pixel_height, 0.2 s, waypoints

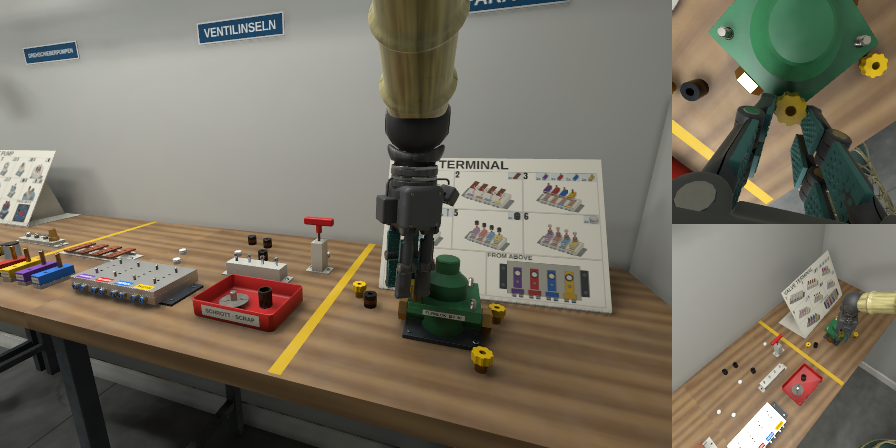R 106 215 466, -1 100 0, 21 0 -98, 26. Base. Camera 321, 0 26 96, 100 1 0

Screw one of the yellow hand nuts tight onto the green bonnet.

R407278105501507499490 B500500500
